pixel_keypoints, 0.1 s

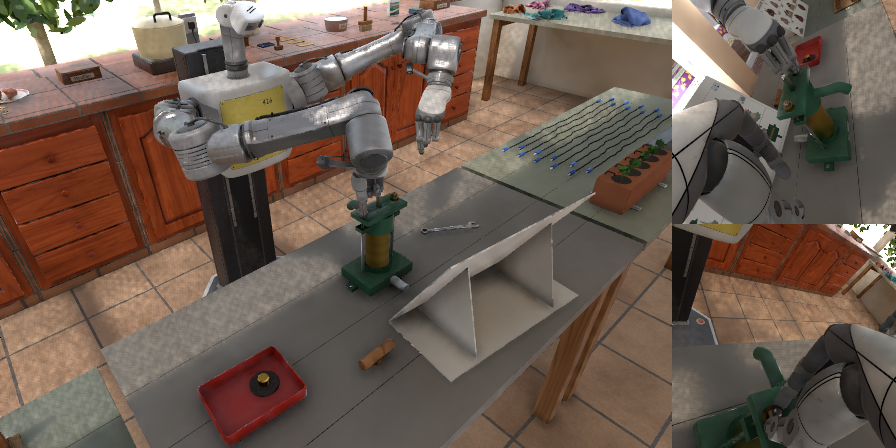R 62 -37 1007, 2 82 57, 13 -57 81, 2, tips 16 36 134, 17 63 135, 7 47 80, -11 44 71. L 224 -201 1157, 3 82 57, 34 -54 77, 12, tips 15 -31 134, 16 -70 135, 7 -47 80, -11 -43 71. Base. Camera 765, -3 -82 -57

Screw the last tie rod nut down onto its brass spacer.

R527401499525477503528470496t502517495i501489496m500500497r500500497 L590313500587377502584386497t500500500i500501500m500500499r500500500
